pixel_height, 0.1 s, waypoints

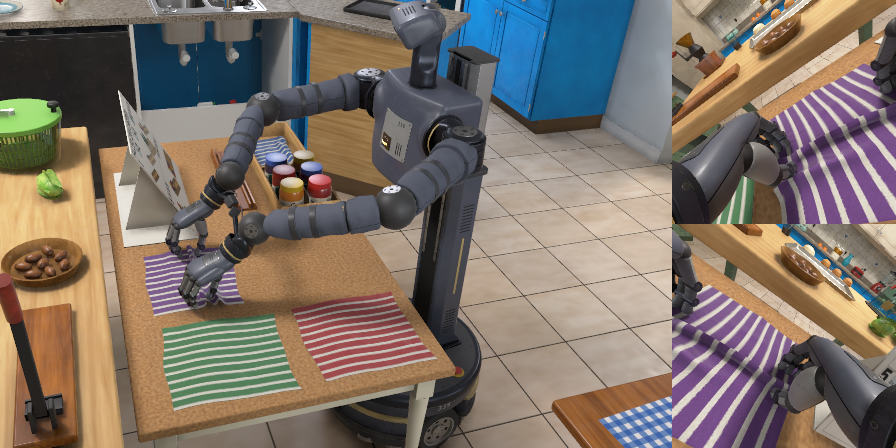R -320 1018 1500, -4 99 -12, -94 -8 -34, 29, tips 15 24 124, 21 68 125, 4 68 125, -13 67 122, -27 68 109. L -261 1018 1325, -12 99 6, 93 9 36, 23, tips 15 -27 125, 21 -65 125, 4 -66 125, -13 -66 121, -27 -68 109. Base. Camera 1035, 3 52 85, 100 -5 0

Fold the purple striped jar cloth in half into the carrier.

R188252015500500500494t500504500i500498500m500497500r500499500l500500500 L200295013500500500509t499510501i500500500m500500500r500500500l500500500 B500500500
